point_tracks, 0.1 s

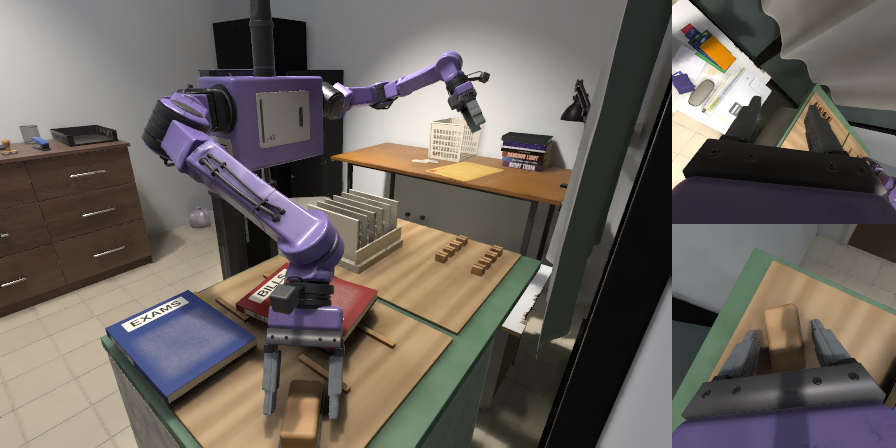R -43 230 454, -4 98 -20, -100 -3 6, 71. L 437 -308 1097, 38 91 -13, -20 -5 -98, 60. Base. Camera 433, 0 -92 -40
0: (306.6, 306.7, 0.479)
1: (336.5, 405.2, 0.451)
2: (265.9, 400.8, 0.457)
10: (459.7, 89.7, 1.113)
11: (478.9, 119.0, 1.058)
12: (473.9, 127.5, 1.137)
base: (0.000, 0.000, 0.000)

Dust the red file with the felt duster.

0: (307.0, 306.4, 0.479)
1: (321.1, 404.0, 0.452)
2: (281.6, 401.4, 0.456)
10: (459.7, 89.8, 1.113)
11: (478.9, 119.0, 1.058)
12: (473.9, 127.5, 1.137)
